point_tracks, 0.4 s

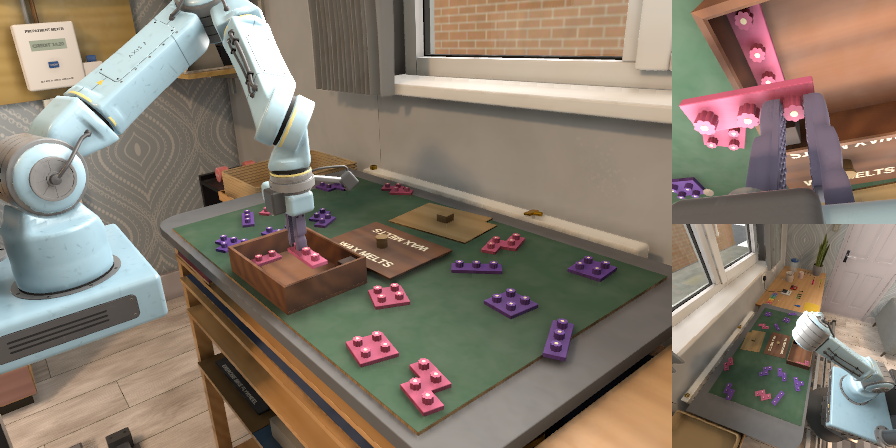R -59 27 845, 9 92 38, -52 -28 81, 12. Base. Camera 431, -8 -93 -37
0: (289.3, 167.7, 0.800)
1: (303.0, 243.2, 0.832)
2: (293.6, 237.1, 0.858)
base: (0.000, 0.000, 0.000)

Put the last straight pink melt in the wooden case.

0: (255.1, 173.4, 0.834)
1: (269.6, 245.3, 0.867)
2: (261.5, 240.2, 0.890)
